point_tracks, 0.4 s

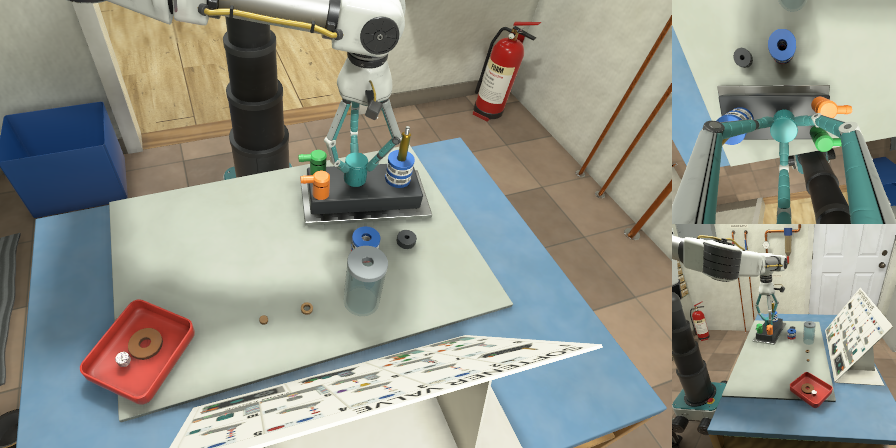R 37 -112 856, -4 65 76, -92 -33 23, 34, tips 0 -24 199, 21 11 199, -20 12 199. Base. Camera 1484, 5 -65 -76
0: (361.4, 104.2, 0.765)
1: (369.8, 165.0, 0.850)
2: (341.8, 155.9, 0.862)
3: (0.000, -0.024, 0.199)
4: (0.021, 0.011, 0.199)
5: (-0.020, 0.012, 0.199)
base: (0.000, 0.000, 0.000)

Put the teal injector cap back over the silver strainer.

0: (362.1, 104.6, 0.766)
1: (358.0, 168.3, 0.844)
2: (354.1, 153.4, 0.869)
3: (0.000, -0.010, 0.195)
4: (0.001, 0.001, 0.192)
5: (-0.001, -0.001, 0.192)
